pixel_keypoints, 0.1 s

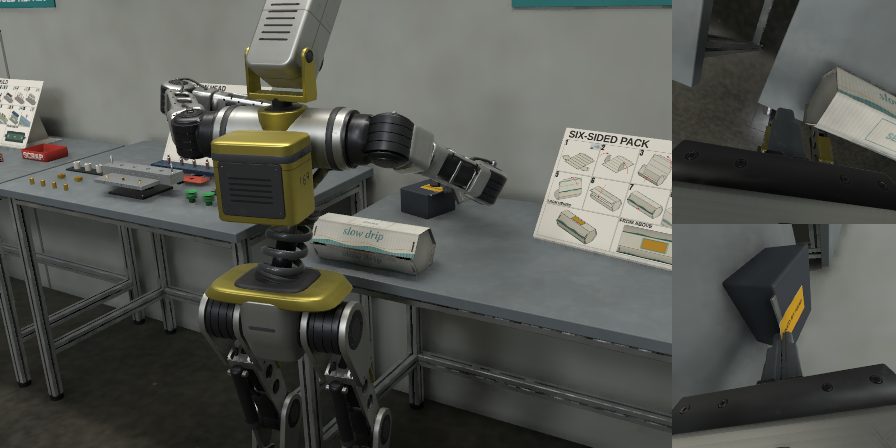R 316 -100 2208, -20 16 97, -37 -92 7, 0. L -101 -72 1992, 6 94 33, 93 7 -36, 0. Base. Camera 1545, -6 -94 -33

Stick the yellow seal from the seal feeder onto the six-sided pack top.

R625432500
